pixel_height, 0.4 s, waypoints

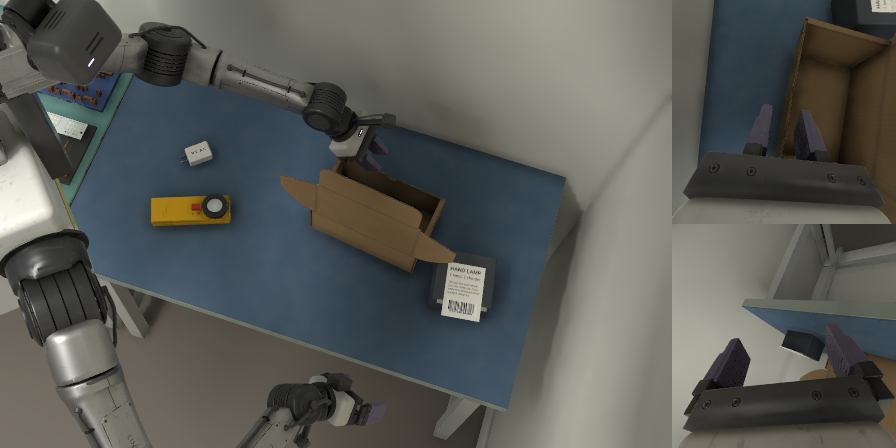R 109 1689 340, 70 68 21, -64 47 60, 94. L 142 1656 828, 62 75 -25, -39 2 -92, 30. Base. Camera 1780, 3 92 38, 100 -4 0

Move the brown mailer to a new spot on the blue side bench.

R361384115507459476500 L374157139508506523500 B500500500
